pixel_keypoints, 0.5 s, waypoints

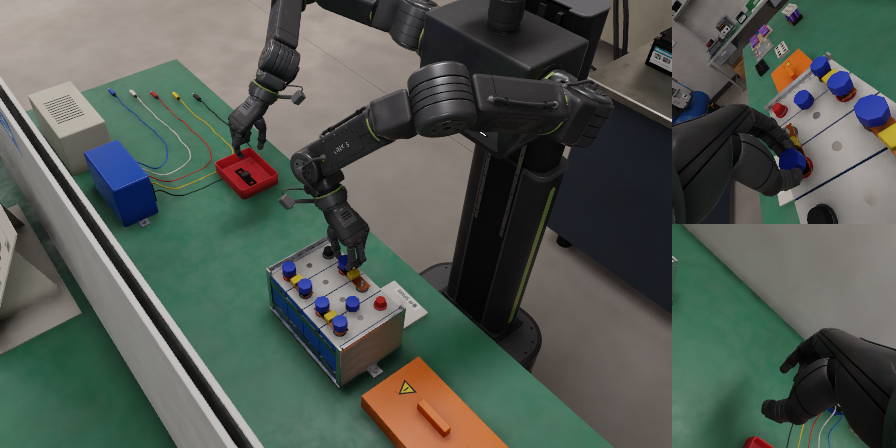R -186 -162 1351, 0 71 70, -79 43 -43, 22, tips 12 15 105, 13 63 105, 5 36 62, -8 34 55, -18 33 50. L 17 68 1207, 0 71 70, -68 -52 52, 21, tips 13 -23 104, 20 -56 105, 5 -57 105, -9 -34 53, -17 -33 48. Base. Camera 1055, 0 -71 -71

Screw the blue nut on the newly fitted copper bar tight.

R408318500423381501405394499t500500500i500500500m500500500l501500499 L508484501510544499506557503t501485495i500506498m500506498r500500496l500500497 B500500500
